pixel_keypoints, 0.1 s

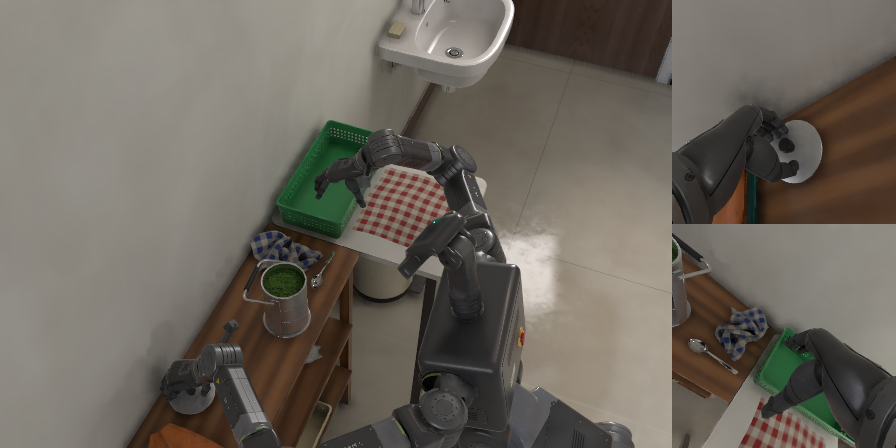R 12 -65 2032, 1 66 75, -95 -22 21, 96, tips 15 -12 123, 21 106 124, 4 106 125, -13 107 122, -28 104 102. L -335 381 1832, 0 66 75, 96 20 -18, 46, tips 15 -17 124, 21 -77 125, 4 -78 125, -12 -78 122, -28 -80 109. Base. Camera 1656, -1 -66 -75

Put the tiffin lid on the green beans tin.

L348703500368749500343740500t500498500i500503500m500503500r500503500l500502500 B500500500
